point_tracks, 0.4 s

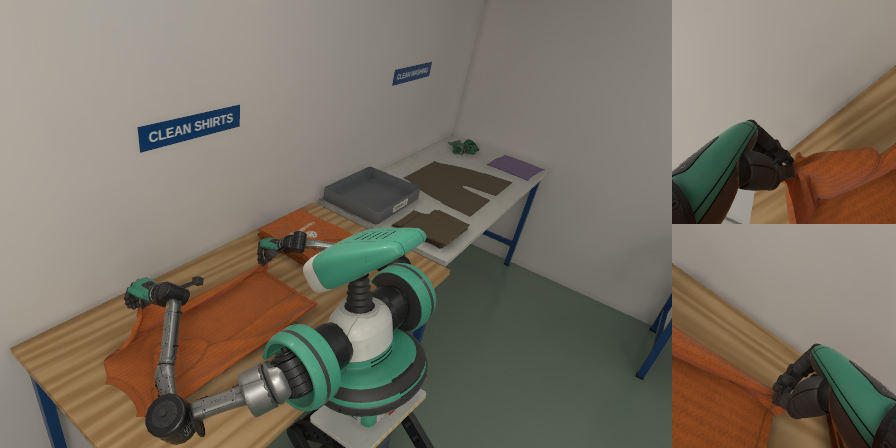R -284 143 1845, -35 72 60, -70 -63 33, 0, tips 15 38 125, 22 51 126, 6 49 126, -12 47 122, -28 49 109. L -581 238 1445, -45 66 60, 66 70 -28, 0, tips 14 -41 125, 21 -54 127, 2 -50 127, -13 -47 122, -28 -49 109. Base. Camera 1964, 11 -85 -51
0: (269.7, 238.5, 1.773)
1: (262.8, 262.0, 1.842)
2: (259.4, 258.5, 1.849)
3: (0.015, 0.038, 0.125)
4: (0.022, 0.051, 0.126)
5: (0.006, 0.049, 0.126)
6: (-0.012, 0.047, 0.122)
7: (-0.028, 0.049, 0.109)
10: (150.5, 278.7, 1.373)
11: (143.5, 304.7, 1.443)
12: (139.9, 299.8, 1.448)
13: (0.014, -0.041, 0.125)
14: (0.021, -0.054, 0.127)
15: (0.002, -0.050, 0.127)
16: (-0.013, -0.047, 0.122)
17: (-0.028, -0.049, 0.109)
base: (0.000, 0.000, 0.000)

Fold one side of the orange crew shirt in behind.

0: (282.4, 236.0, 1.796)
1: (275.7, 259.1, 1.866)
2: (272.6, 255.6, 1.874)
3: (0.019, 0.072, 0.108)
4: (0.019, 0.031, 0.116)
5: (0.005, 0.040, 0.121)
6: (-0.012, 0.048, 0.122)
7: (-0.028, 0.050, 0.109)
10: (160.8, 268.8, 1.417)
11: (154.3, 294.0, 1.489)
12: (151.1, 288.9, 1.495)
13: (0.019, -0.075, 0.108)
14: (0.019, -0.033, 0.117)
15: (0.005, -0.038, 0.120)
17: (-0.028, -0.050, 0.109)
base: (-0.003, -0.005, 0.073)
